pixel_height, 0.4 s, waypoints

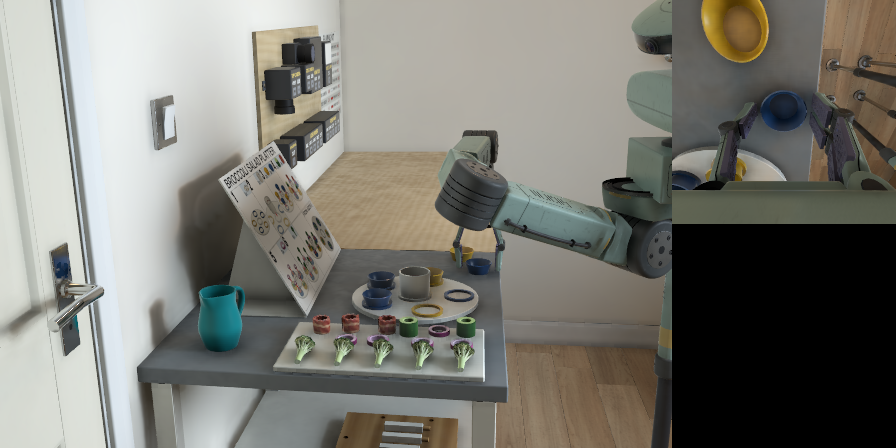R 288 519 1569, 1 100 0, 97 -1 -22, 68. Base. Camera 545, -1 26 96, 100 3 0

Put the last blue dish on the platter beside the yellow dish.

R478259026500500500480
